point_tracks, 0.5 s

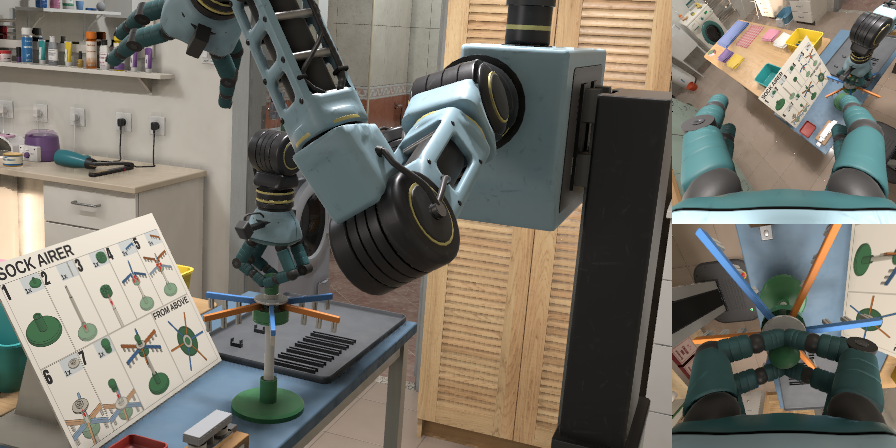R -102 104 1364, -5 97 23, -86 -16 48, 0, tips 19 -5 108, 19 6 108, -19 5 108, -19 -5 107. L -183 -181 980, -45 37 81, 89 31 35, 112, tips 19 66 131, 19 -66 131, -19 -66 131, -19 66 131. Base. Camera 614, 5 -97 -22
0: (273.3, 215.2, 1.337)
1: (275.7, 290.0, 1.359)
2: (265.3, 287.5, 1.369)
3: (0.019, -0.005, 0.108)
4: (0.019, 0.006, 0.108)
5: (-0.019, 0.005, 0.108)
6: (-0.019, -0.005, 0.107)
10: (209.1, 3.8, 0.882)
11: (228.3, 85.6, 1.003)
12: (118.6, 42.7, 0.957)
13: (0.019, 0.066, 0.131)
14: (0.019, -0.066, 0.131)
15: (-0.019, -0.066, 0.131)
16: (-0.019, 0.066, 0.131)
base: (0.000, 0.000, 0.000)

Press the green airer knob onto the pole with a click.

0: (273.5, 216.1, 1.338)
1: (275.9, 290.9, 1.360)
2: (265.4, 288.4, 1.370)
3: (0.019, 0.005, 0.099)
4: (0.019, -0.008, 0.095)
5: (-0.019, -0.009, 0.095)
6: (-0.019, 0.008, 0.095)
10: (209.5, 3.9, 0.882)
11: (228.7, 85.6, 1.003)
12: (118.9, 42.8, 0.957)
